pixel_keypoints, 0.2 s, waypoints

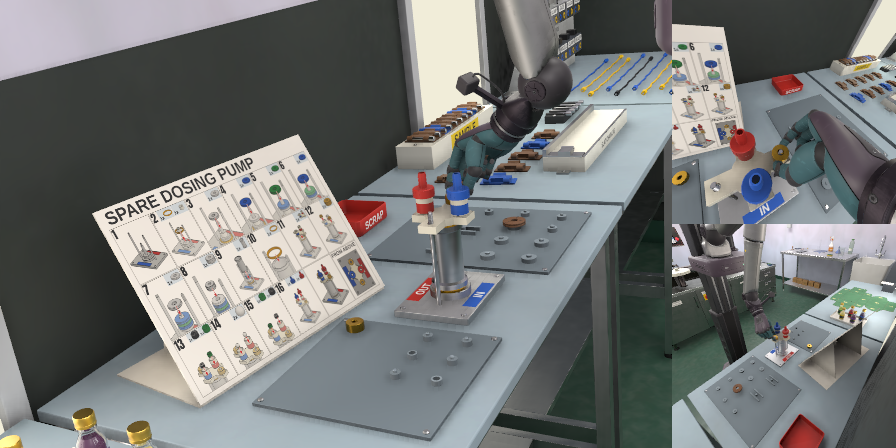R 191 -48 1318, -33 92 20, -23 -28 93, 12, tips 13 27 124, 15 64 125, 6 45 63, -10 42 57, -22 41 52. Base. Camera 1369, -13 -94 -32

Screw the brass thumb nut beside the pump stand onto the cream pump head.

R645350496619457504614452495t501502500i501497499m501500500r500500500l501499501 B499500500
